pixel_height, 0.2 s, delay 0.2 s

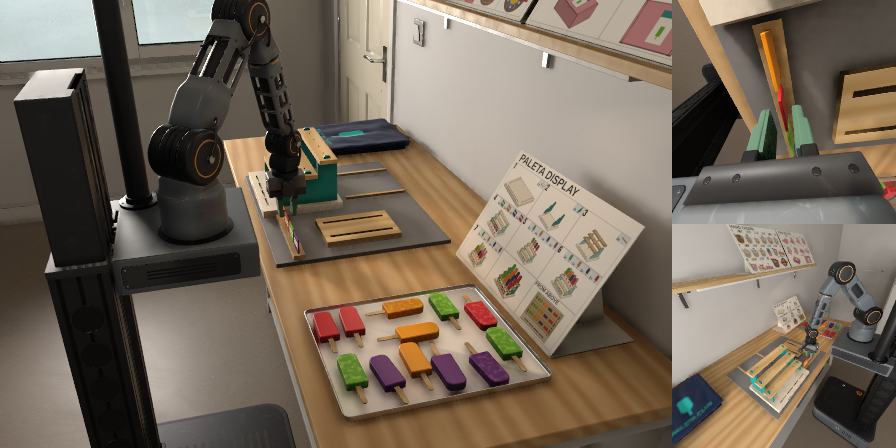R -137 697 1465, 0 100 0, 97 0 25, 22. Base. Camera 775, -1 45 89, 100 1 0

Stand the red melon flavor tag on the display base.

R286216057500500500500 B500500500
